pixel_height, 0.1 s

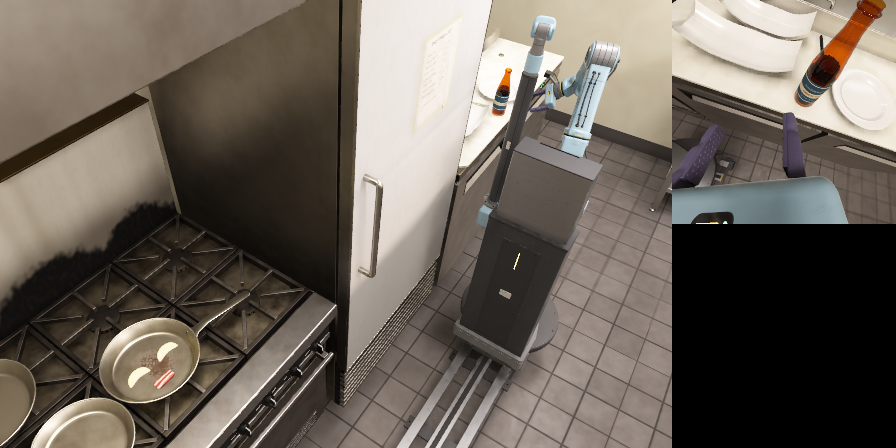R 864 1250 2082, -78 50 37, 20 -36 91, 72. Base. Camera 1435, 1 70 72, 100 -1 0

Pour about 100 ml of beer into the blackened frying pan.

R529095166500519525500
